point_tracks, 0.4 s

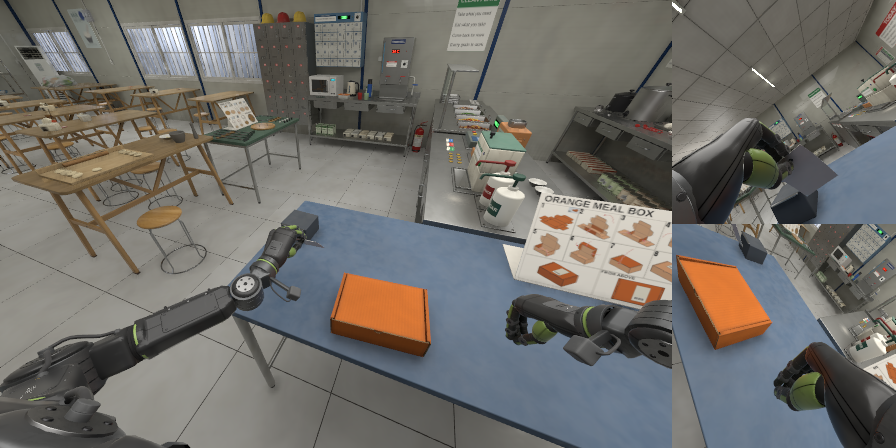R 376 234 468, 0 80 60, -24 -58 78, 0, tips 15 41 124, 21 51 126, 4 50 125, -12 51 122, -28 90 109. L -104 47 674, 31 -4 95, -19 98 10, 0, tips 16 -42 123, 21 -53 125, 4 -52 125, -12 -47 121, -28 -50 109. Base. Camera 627, 0 -79 -61
0: (547.2, 300.8, 0.397)
1: (518.9, 339.7, 0.461)
2: (510.7, 330.4, 0.476)
3: (0.015, 0.041, 0.124)
4: (0.021, 0.051, 0.126)
5: (0.004, 0.050, 0.125)
6: (-0.012, 0.051, 0.122)
7: (-0.028, 0.090, 0.109)
10: (278.3, 243.5, 0.560)
11: (299.7, 241.8, 0.675)
12: (300.9, 235.3, 0.673)
13: (0.016, -0.042, 0.123)
14: (0.021, -0.053, 0.125)
15: (0.004, -0.052, 0.125)
16: (-0.012, -0.047, 0.121)
17: (-0.028, -0.050, 0.109)
base: (0.000, 0.000, 0.000)

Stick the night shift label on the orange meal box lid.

0: (551.4, 294.8, 0.406)
1: (523.8, 333.8, 0.469)
2: (514.6, 325.3, 0.484)
3: (0.016, 0.044, 0.123)
4: (0.021, 0.047, 0.124)
7: (-0.027, 0.090, 0.109)
10: (311.2, 261.0, 0.500)
11: (327.4, 256.2, 0.616)
12: (328.7, 249.1, 0.614)
13: (0.017, -0.051, 0.120)
14: (0.020, -0.045, 0.122)
15: (0.004, -0.049, 0.123)
17: (-0.028, -0.051, 0.109)
